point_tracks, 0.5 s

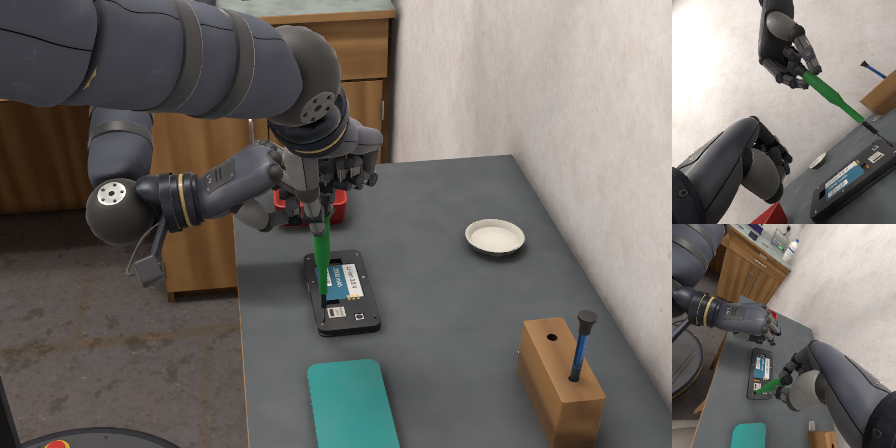R -14 -7 842, 3 83 56, 26 -55 79, 1, tips 15 37 124, 16 62 125, 7 45 63, -10 43 56, -22 42 51. L -15 -18 978, 85 29 44, -51 69 52, 0, tips 21 -44 81, 17 -48 124, 6 -44 74, -10 -40 66, -23 -38 60. Base. Camera 1489, -1 -83 -56
0: (314.8, 102.5, 0.775)
1: (317.0, 221.6, 0.834)
2: (323.0, 209.7, 0.851)
3: (0.015, 0.037, 0.124)
4: (0.016, 0.062, 0.125)
5: (0.007, 0.045, 0.063)
6: (-0.010, 0.043, 0.056)
7: (-0.022, 0.042, 0.051)
10: (224.3, 172.8, 0.925)
11: (317.5, 213.4, 0.983)
12: (326.4, 201.0, 0.972)
13: (0.021, -0.044, 0.081)
14: (0.017, -0.048, 0.124)
15: (0.006, -0.044, 0.074)
16: (-0.010, -0.040, 0.066)
17: (-0.023, -0.038, 0.060)
base: (0.000, 0.000, 0.000)

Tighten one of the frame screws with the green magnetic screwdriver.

0: (319.2, 102.8, 0.775)
1: (327.3, 219.8, 0.837)
2: (314.7, 210.5, 0.850)
3: (0.018, 0.056, 0.117)
4: (0.018, 0.044, 0.118)
6: (-0.010, 0.042, 0.056)
7: (-0.021, 0.041, 0.051)
10: (223.9, 172.9, 0.925)
11: (317.2, 213.5, 0.983)
12: (326.1, 201.0, 0.972)
14: (0.017, -0.048, 0.125)
15: (0.006, -0.044, 0.075)
